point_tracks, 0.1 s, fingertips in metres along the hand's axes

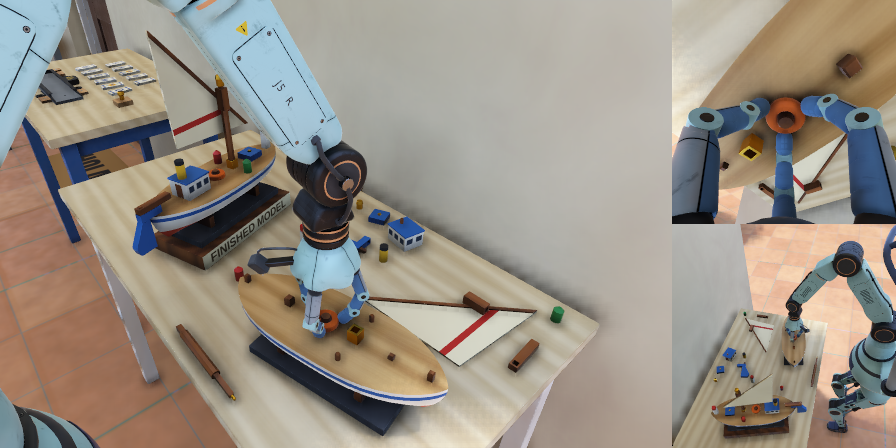R -15 138 689, -2 82 58, 35 -54 77, 35, tips 0 -24 146, 23 13 146, -22 13 146. Base. Camera 614, -1 -82 -57
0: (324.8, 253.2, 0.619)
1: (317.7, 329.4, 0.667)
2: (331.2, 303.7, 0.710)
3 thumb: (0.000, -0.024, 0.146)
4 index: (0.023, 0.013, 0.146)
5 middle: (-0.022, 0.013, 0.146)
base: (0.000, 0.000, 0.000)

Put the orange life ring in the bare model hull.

0: (324.8, 249.0, 0.615)
1: (316.4, 328.0, 0.660)
2: (332.1, 298.5, 0.709)
3 thumb: (0.000, -0.031, 0.146)
4 index: (0.029, 0.016, 0.146)
5 middle: (-0.028, 0.016, 0.146)
